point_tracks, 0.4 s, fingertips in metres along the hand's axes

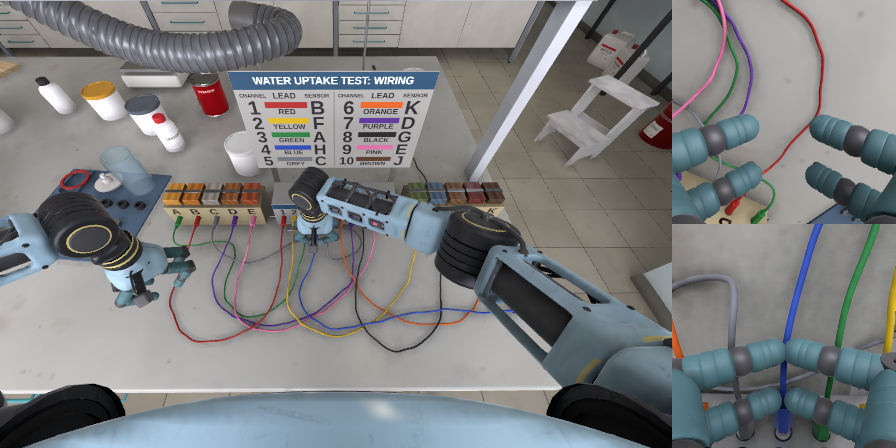R -50 38 718, 0 48 88, -100 3 -1, 0, tips 19 -6 109, 19 7 109, -19 8 109, -19 -9 109. L -337 123 535, 0 55 83, -82 47 -31, 28, tips 19 22 109, 19 -22 109, -19 -22 109, -19 22 109. Base. Head 0 56. Camera 644, 0 -56 -83
0: (313.2, 214.4, 0.613)
1: (320.1, 237.1, 0.719)
2: (312.7, 237.2, 0.718)
3 thumb: (0.019, -0.006, 0.109)
4 index: (0.019, 0.007, 0.109)
5 middle: (-0.019, 0.008, 0.109)
6 ring: (-0.019, -0.009, 0.109)
10: (128.5, 257.5, 0.435)
11: (154.7, 290.8, 0.527)
12: (179.3, 277.7, 0.542)
13 thumb: (0.019, 0.022, 0.109)
14 index: (0.019, -0.022, 0.109)
15 middle: (-0.019, -0.022, 0.109)
16 ring: (-0.019, 0.022, 0.109)
base: (0.000, 0.000, 0.000)
head: (0.000, 0.980)

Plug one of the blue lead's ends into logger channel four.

0: (314.0, 209.0, 0.621)
1: (320.4, 232.2, 0.726)
2: (313.1, 232.3, 0.726)
3 thumb: (0.019, -0.004, 0.108)
4 index: (0.019, 0.003, 0.107)
5 middle: (-0.019, 0.004, 0.107)
6 ring: (-0.019, -0.006, 0.106)
10: (128.8, 257.2, 0.435)
11: (154.8, 290.6, 0.527)
12: (179.5, 277.5, 0.543)
